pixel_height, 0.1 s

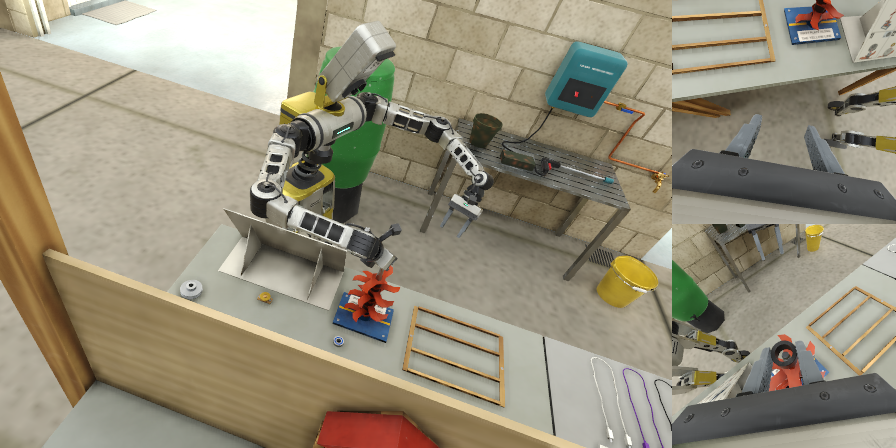R 304 850 835, 53 68 50, 69 0 -73, 32. L 607 950 1116, -32 87 -38, -77 0 64, 60. Base. Camera 1169, 12 66 74, 98 -18 0

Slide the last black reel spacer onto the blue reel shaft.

R383261295500500500468 L450228219 B500500500
